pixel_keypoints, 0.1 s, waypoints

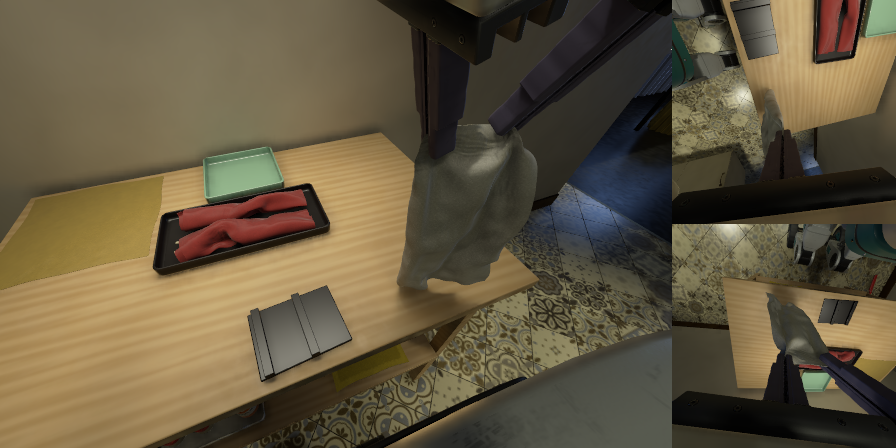R 183 -111 272, -26 41 88, -92 16 -35, 3. L 103 -84 259, 31 45 84, -36 -76 54, 2. Base. Head -20 46. Camera 436, 0 -70 -72

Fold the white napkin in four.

R793187598666365558654367565 L592214588588386548598401559 B500500500 E501500
